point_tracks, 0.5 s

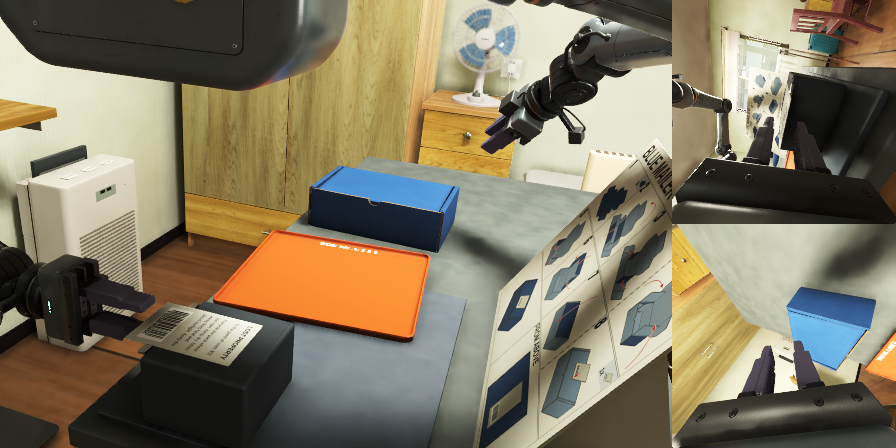R 300 -163 1128, -40 35 85, -34 81 -49, 28. L -229 109 691, 95 19 -26, -7 92 38, 30. Base. Camera 1403, 7 -92 -38
0: (534.6, 105.9, 1.027)
1: (494.0, 128.9, 1.140)
2: (488.8, 147.4, 1.117)
10: (55.8, 293.8, 0.723)
11: (140.8, 334.0, 0.701)
12: (138.6, 297.8, 0.682)
base: (0.000, 0.000, 0.000)

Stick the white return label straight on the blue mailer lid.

0: (534.5, 105.9, 1.027)
1: (493.9, 128.9, 1.140)
2: (488.7, 147.5, 1.117)
10: (59.2, 294.9, 0.720)
11: (143.9, 324.9, 0.693)
12: (143.1, 310.2, 0.685)
